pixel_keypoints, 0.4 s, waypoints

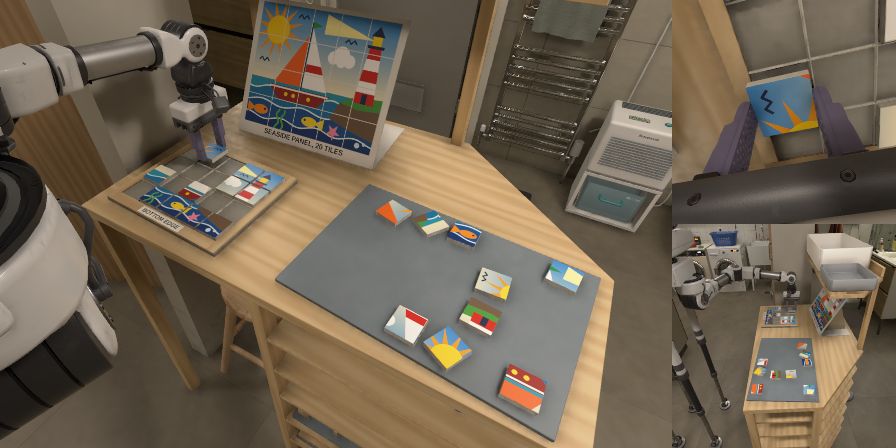R -269 -164 891, 1 72 69, -53 59 -61, 47. Base. Camera 539, -1 -72 -69

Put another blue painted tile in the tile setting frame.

R363319511386386508366406513 B500500500
